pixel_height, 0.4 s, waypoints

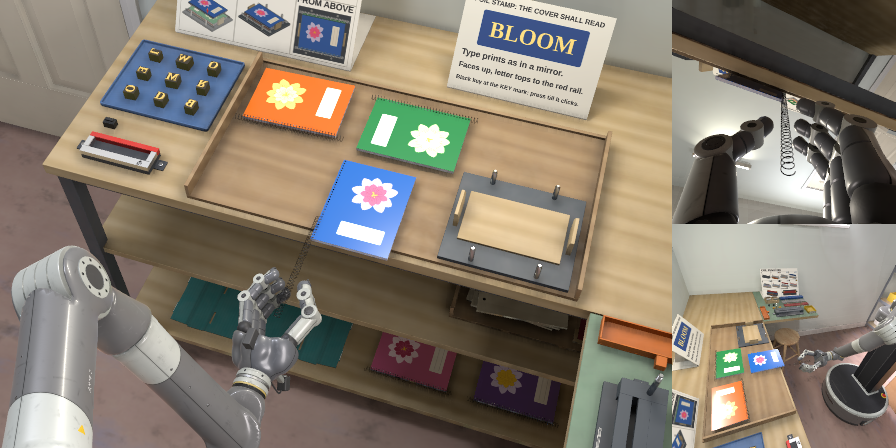R -95 1283 792, 30 0 96, -91 30 28, 28, tips 0 -27 175, 30 24 178, 0 24 178, -30 24 178. Base. Camera 1303, -1 81 59, 100 1 0

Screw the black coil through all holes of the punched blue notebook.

R288290019470501406501t500500500i500500500m500500500r500500500 B500500500
